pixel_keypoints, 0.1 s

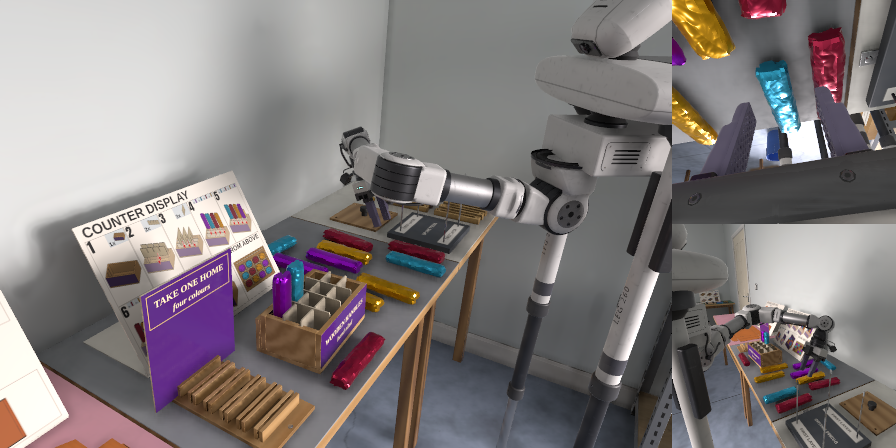R 125 -14 1332, 32 93 17, 50 -32 80, 51. Base. Camera 633, 3 -91 -40

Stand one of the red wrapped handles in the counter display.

R532435537544498532554486530 B500500500
